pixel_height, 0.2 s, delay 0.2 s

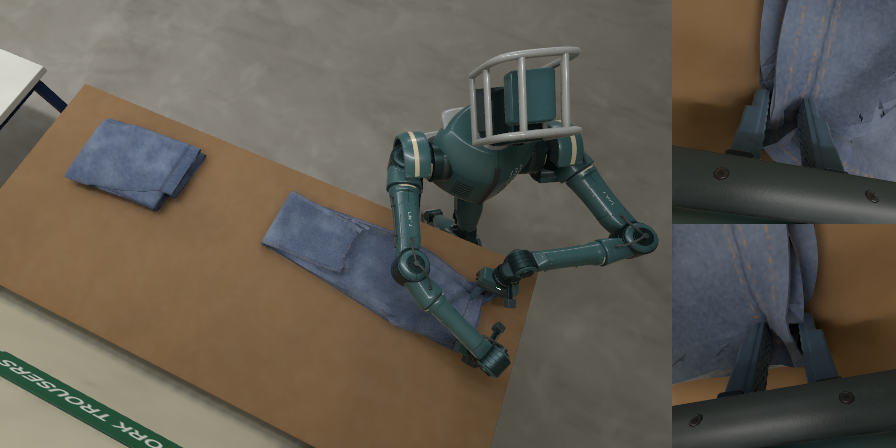R 384 1165 16, -3 97 23, 90 13 -42, 25. L 449 1162 145, -27 90 -33, -90 -11 42, 25. Base. Camera 1181, 0 95 32, 100 0 0

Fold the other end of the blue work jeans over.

R459340015501500502490 L475297017502500502489 B500500500
